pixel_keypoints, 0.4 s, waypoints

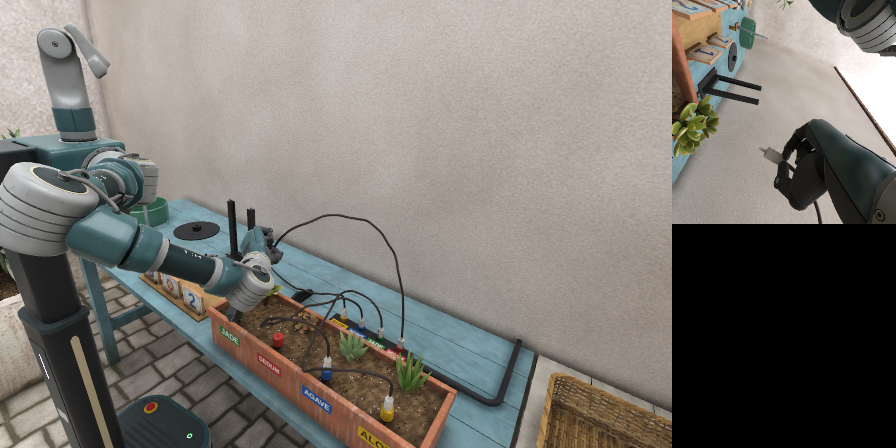R -150 57 840, 49 -7 87, -73 -57 37, 0, tips 18 38 106, 19 53 108, 7 45 63, -10 42 56, -22 42 51. Base. Camera 690, 6 -91 -40

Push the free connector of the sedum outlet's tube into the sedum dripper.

R369647387413606400406603402t503522485i504480485m500499501r500500500l501499500
